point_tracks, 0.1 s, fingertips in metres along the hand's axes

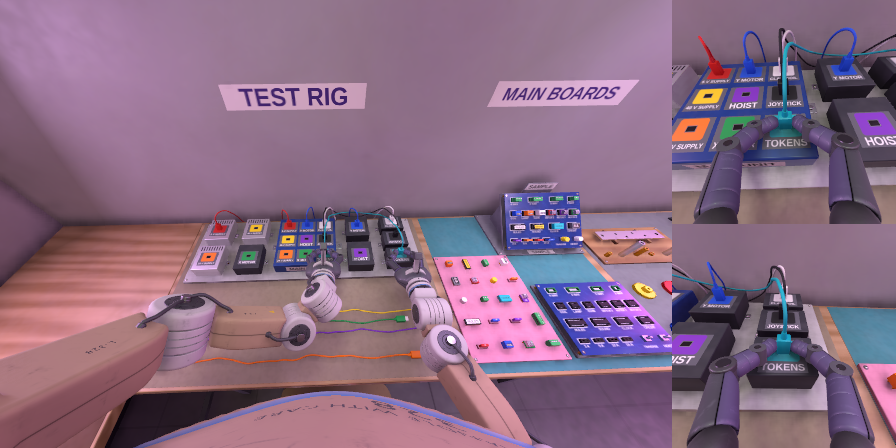R 204 90 700, -1 -45 89, 100 -1 1, 14, tips 0 -16 145, 0 15 146. L -36 88 699, -3 -32 95, 100 -2 2, 14, tips 0 17 146, 0 -14 146. Base. Head 0 48. Camera 1449, 0 -67 -75
0: (412.7, 277.6, 0.592)
1: (394.8, 252.0, 0.700)
2: (405.8, 251.9, 0.700)
3 thumb: (0.000, -0.016, 0.145)
4 index: (0.000, 0.015, 0.146)
10: (322.2, 271.4, 0.585)
11: (328.8, 251.2, 0.699)
12: (317.8, 251.5, 0.699)
13 thumb: (0.000, 0.017, 0.146)
14 index: (0.000, -0.014, 0.146)
base: (0.000, 0.000, 0.000)
head: (0.002, 0.839)

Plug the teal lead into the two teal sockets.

0: (413.7, 279.0, 0.586)
1: (394.8, 253.1, 0.694)
2: (407.2, 252.9, 0.694)
3 thumb: (0.000, -0.018, 0.145)
4 index: (0.000, 0.017, 0.146)
10: (322.4, 272.9, 0.580)
11: (329.6, 252.3, 0.694)
12: (317.2, 252.6, 0.693)
13 thumb: (0.000, 0.018, 0.145)
14 index: (0.000, -0.016, 0.146)
